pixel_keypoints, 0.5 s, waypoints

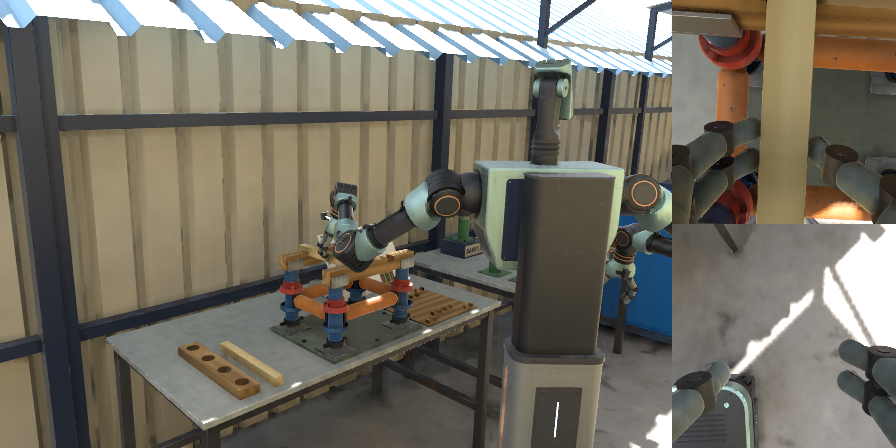R 905 241 1836, 0 87 50, 100 1 -2, 73, tips 0 -46 145, 12 45 147, -12 45 147. L -18 106 1950, -21 88 42, 74 -13 65, 28, tips 0 23 145, 12 -22 147, -12 -22 146. Base. Camera 827, 1 -98 -22

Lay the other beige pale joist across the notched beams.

R782562500760607500786608500t500499500i500500500m500501500 L501484496500528498487533494t500506500i500494499m500494500
